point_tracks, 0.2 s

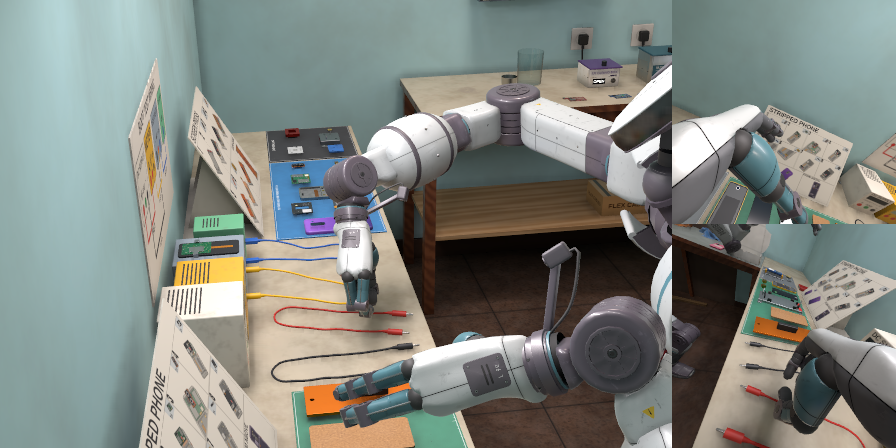R 64 164 1617, 20 91 37, -24 42 -88, 6, tips 24 39 133, 26 77 135, 8 54 93. L 75 174 963, -40 23 89, 86 -25 45, 119, tips 21 14 152, 30 -130 154, 6 -130 154. Base. Camera 891, -3 -90 -42
0: (356.8, 252.8, 1.572)
1: (370.1, 306.1, 1.628)
2: (367.3, 312.9, 1.606)
3: (0.024, 0.039, 0.133)
4: (0.026, 0.077, 0.135)
5: (0.008, 0.054, 0.093)
10: (458.0, 369.1, 0.856)
11: (450.7, 357.9, 0.994)
12: (349.2, 398.6, 0.931)
13: (0.021, 0.014, 0.152)
14: (0.030, -0.130, 0.154)
15: (0.006, -0.130, 0.154)
base: (0.000, 0.000, 0.000)

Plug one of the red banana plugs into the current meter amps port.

0: (363.2, 259.1, 1.577)
1: (376.6, 311.8, 1.633)
2: (373.9, 318.6, 1.611)
10: (458.0, 369.2, 0.856)
11: (450.6, 358.1, 0.994)
12: (349.2, 398.7, 0.931)
